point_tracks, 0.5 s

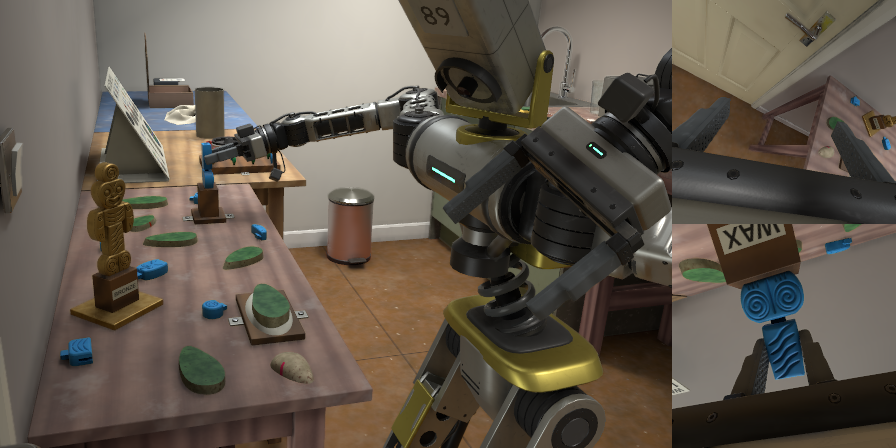R -286 -151 1498, -93 31 -20, 29 29 -91, 33. L 133 23 544, -75 65 13, -41 -62 67, 110. Base. Camera 514, 4 -94 -33
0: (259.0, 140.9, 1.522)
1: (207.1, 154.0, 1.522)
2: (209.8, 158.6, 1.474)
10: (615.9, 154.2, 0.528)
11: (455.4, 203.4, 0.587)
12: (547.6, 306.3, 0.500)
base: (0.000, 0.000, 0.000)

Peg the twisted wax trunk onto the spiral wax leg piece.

0: (258.4, 145.6, 1.520)
1: (207.2, 159.6, 1.521)
2: (209.4, 165.6, 1.483)
10: (612.6, 152.7, 0.530)
11: (452.8, 202.3, 0.589)
12: (544.7, 304.4, 0.501)
